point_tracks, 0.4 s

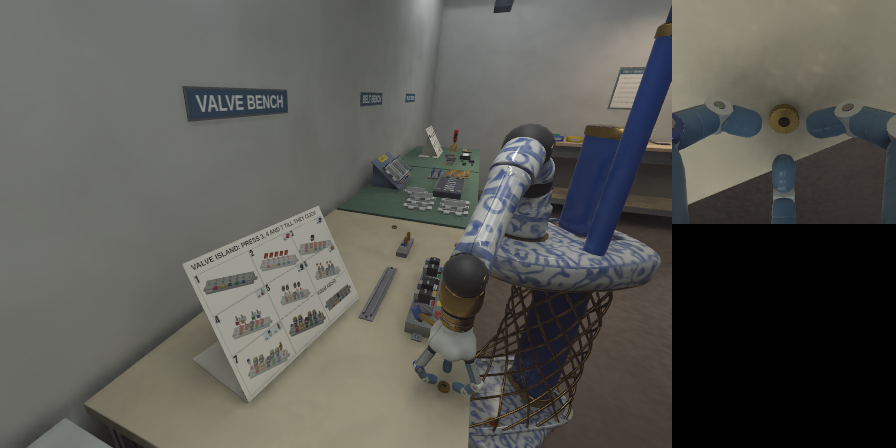R 224 322 646, -1 93 38, 99 -4 11, 35, tips 0 -26 132, 22 13 132, -22 13 132. Base. Camera 565, 1 -92 -38
0: (452.7, 333.4, 0.600)
1: (431.0, 380.8, 0.643)
2: (456.7, 378.4, 0.649)
3: (0.000, -0.026, 0.132)
4: (0.022, 0.013, 0.132)
5: (-0.022, 0.013, 0.132)
base: (0.000, 0.000, 0.000)

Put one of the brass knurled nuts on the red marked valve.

0: (451.3, 341.3, 0.608)
1: (430.0, 387.6, 0.651)
2: (455.4, 385.1, 0.657)
3: (0.000, -0.026, 0.133)
